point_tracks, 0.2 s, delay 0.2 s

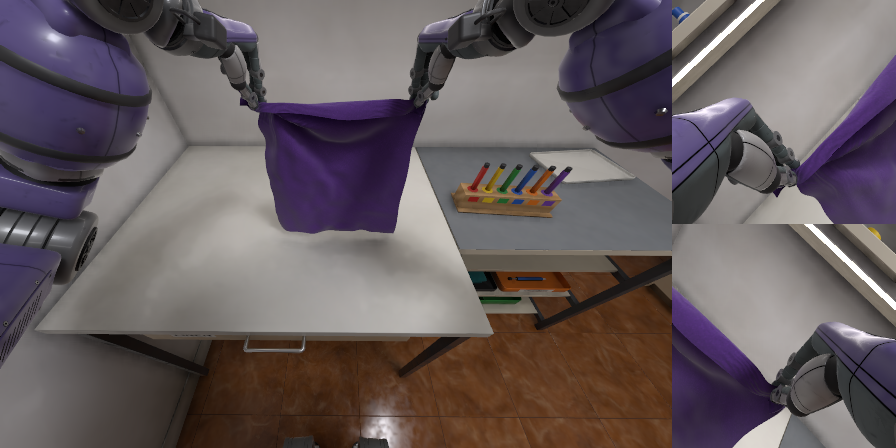R 144 -215 382, 0 37 93, -29 -89 35, 0, tips 18 44 123, 22 55 127, 4 47 125, -13 47 121. L -139 -217 383, 0 36 93, -30 89 -35, 0, tips 15 -39 125, 24 -51 126, 7 -51 125, -11 -43 56. Base. Head 0 49. Camera 1327, 0 -66 -75
0: (453.7, 8.5, 0.270)
1: (421.8, 101.0, 0.378)
2: (416.9, 92.9, 0.385)
3: (0.018, 0.044, 0.123)
4: (0.022, 0.055, 0.127)
5: (0.004, 0.047, 0.125)
6: (-0.013, 0.047, 0.121)
10: (220.2, 8.0, 0.271)
11: (251.3, 100.3, 0.380)
12: (256.3, 92.2, 0.386)
13: (0.015, -0.039, 0.125)
14: (0.024, -0.051, 0.126)
15: (0.007, -0.051, 0.125)
16: (-0.011, -0.043, 0.056)
base: (0.000, 0.000, 0.000)
head: (0.002, 0.850)

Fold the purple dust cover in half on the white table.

0: (452.8, 7.7, 0.275)
1: (421.3, 98.9, 0.384)
2: (416.6, 90.8, 0.390)
3: (0.022, 0.084, 0.095)
4: (0.019, 0.024, 0.110)
5: (0.006, 0.033, 0.116)
6: (-0.013, 0.047, 0.122)
10: (222.9, 7.0, 0.276)
11: (253.2, 98.1, 0.385)
12: (257.9, 90.0, 0.391)
13: (0.023, -0.086, 0.095)
14: (0.016, -0.026, 0.113)
15: (0.003, -0.029, 0.111)
